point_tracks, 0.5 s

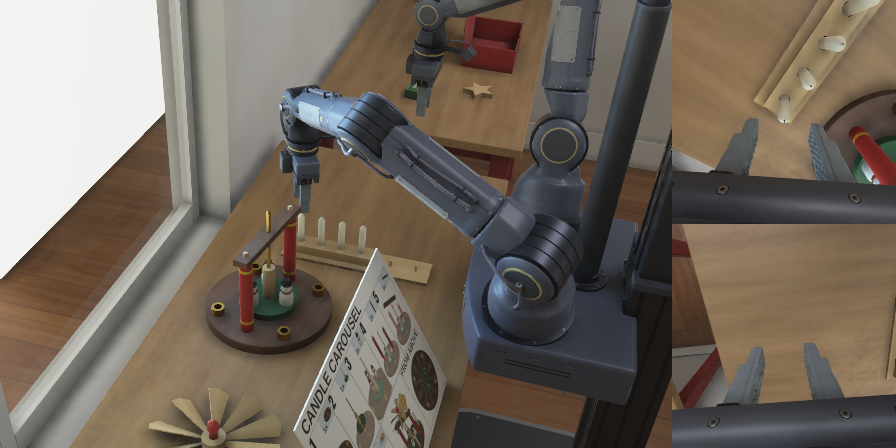R 194 -262 1892, -5 82 57, -29 53 -79, 36. L -71 -51 1778, -4 82 58, 23 57 -79, 46. Base. Camera 1873, 4 -82 -57
0: (427.9, 55.0, 1.824)
1: (424.7, 100.0, 1.915)
2: (419.4, 110.7, 1.870)
10: (301.9, 148.9, 1.709)
11: (304.1, 207.4, 1.752)
12: (297.7, 190.1, 1.804)
base: (0.000, 0.000, 0.000)

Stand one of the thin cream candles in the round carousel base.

0: (427.8, 55.1, 1.824)
1: (424.7, 100.0, 1.915)
2: (419.3, 110.7, 1.870)
10: (301.7, 154.7, 1.716)
11: (303.2, 211.2, 1.764)
12: (298.1, 197.0, 1.807)
